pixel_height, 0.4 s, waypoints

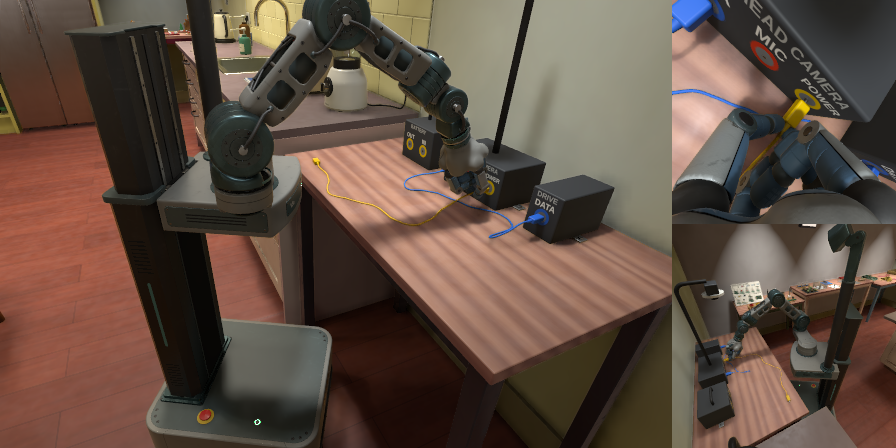R 346 429 890, 46 87 21, 41 0 -91, 3, tips 0 -13 158, -23 0 94, 0 10 158, 16 0 122. Base. Camera 482, 1 51 86, 100 -1 0

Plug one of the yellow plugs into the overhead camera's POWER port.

R473189054500500500497t500505498i500500504m500493496r508500487 B500500500
